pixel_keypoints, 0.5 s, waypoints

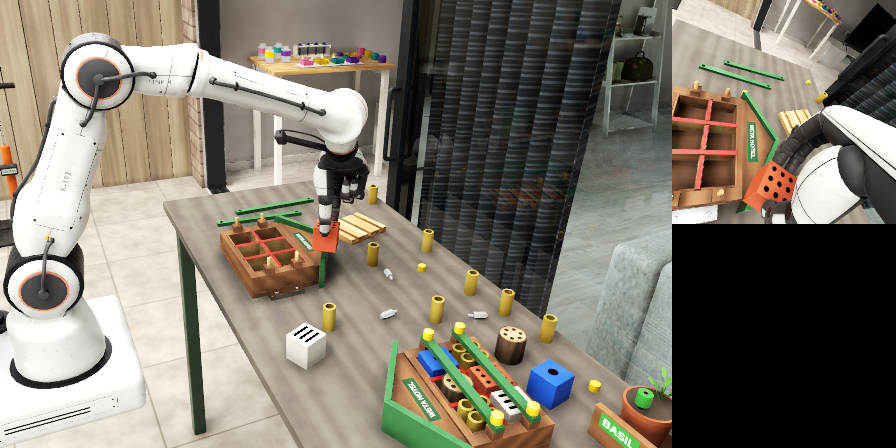R -19 -7 1301, -8 93 36, 9 -36 93, 48, tips 22 30 177, 34 99 178, 9 98 178, -14 61 79, -31 59 72. Base. Camera 720, 4 -90 -44

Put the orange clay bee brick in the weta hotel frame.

R431379521433465522424454508t501521496i499492498m499489497r500500499l501500501 B500500500
